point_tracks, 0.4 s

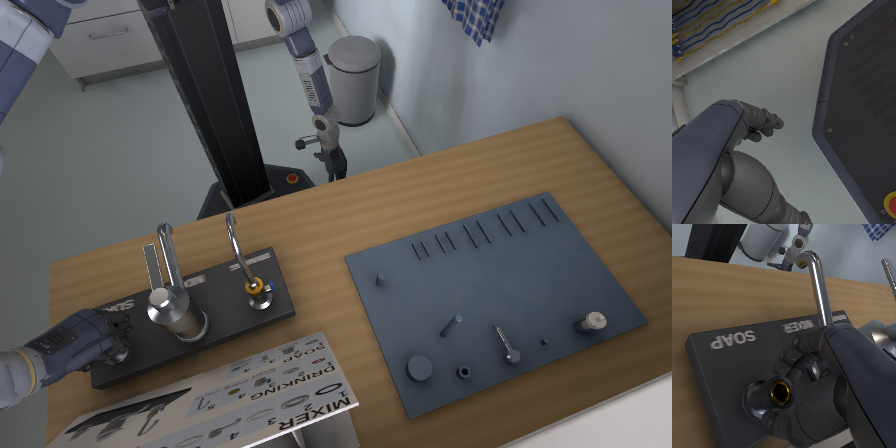R -367 195 609, 1 50 87, 47 -77 43, 36, tips 15 22 125, 24 73 125, 6 72 125, -10 40 66, -21 39 60. L -41 -192 1348, -27 9 96, -50 -87 -6, 96, tips 15 12 123, 21 -106 124, 4 -106 125, -13 -107 122, -28 -104 102. Base. Camera 1505, 0 -50 -86
0: (55.3, 326.1, 0.505)
1: (90.9, 362.1, 0.597)
2: (116.6, 330.3, 0.621)
3: (0.015, 0.022, 0.125)
4: (0.024, 0.073, 0.125)
5: (0.006, 0.072, 0.125)
6: (-0.010, 0.040, 0.066)
7: (-0.021, 0.039, 0.060)
10: (332.4, 160.0, 1.233)
11: (315.2, 154.0, 1.345)
12: (331.6, 182.9, 1.352)
13: (0.015, 0.012, 0.123)
14: (0.021, -0.106, 0.124)
15: (0.004, -0.106, 0.125)
16: (-0.013, -0.107, 0.122)
17: (-0.028, -0.104, 0.102)
base: (0.000, 0.000, 0.000)

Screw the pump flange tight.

0: (56.3, 326.3, 0.506)
1: (92.7, 360.2, 0.599)
2: (115.1, 332.8, 0.620)
3: (0.015, 0.027, 0.125)
4: (0.024, 0.068, 0.125)
5: (0.007, 0.067, 0.125)
10: (332.4, 160.0, 1.233)
11: (315.1, 154.0, 1.345)
12: (331.5, 182.9, 1.352)
